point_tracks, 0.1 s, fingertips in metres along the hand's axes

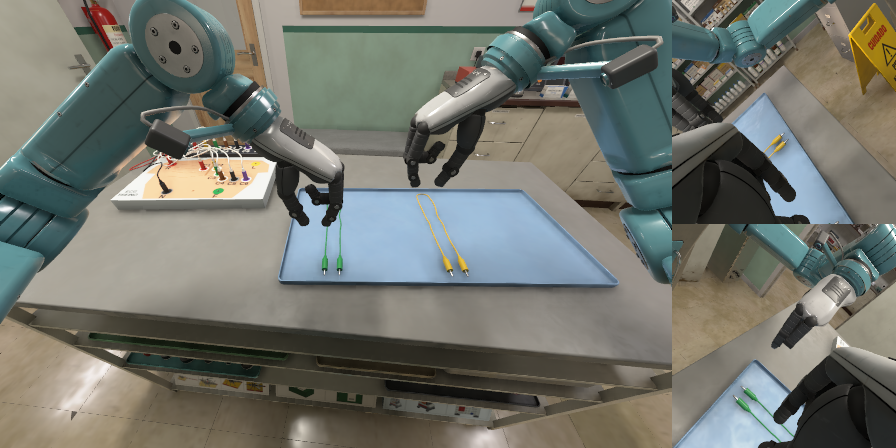R 138 -68 333, 1 74 67, -100 1 0, 10, tips 15 29 124, 15 65 126, 6 43 74. L -30 -8 329, 0 73 68, -100 0 0, 8, tips 15 -31 124, 16 -63 126, 6 -44 74. Base. Head 0 43. Camera 390, 0 -73 -68
0: (456.6, 83.9, 0.253)
1: (438.0, 177.3, 0.333)
2: (417.6, 177.5, 0.333)
3 thumb: (0.015, 0.029, 0.124)
4 index: (0.015, 0.065, 0.126)
5 middle: (0.006, 0.043, 0.074)
10: (307.8, 135.7, 0.247)
11: (304.9, 217.3, 0.329)
12: (323.7, 217.4, 0.329)
13 thumb: (0.015, -0.031, 0.124)
14 index: (0.016, -0.063, 0.126)
15 middle: (0.006, -0.044, 0.074)
base: (0.000, 0.000, 0.000)
head: (0.001, 0.751)

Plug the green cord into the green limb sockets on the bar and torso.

0: (456.6, 83.9, 0.253)
1: (438.0, 177.3, 0.333)
2: (417.7, 177.5, 0.333)
5 middle: (0.006, 0.044, 0.074)
10: (315.4, 148.1, 0.264)
11: (310.7, 222.7, 0.346)
12: (328.7, 222.8, 0.346)
13 thumb: (0.015, -0.030, 0.124)
head: (0.003, 0.749)
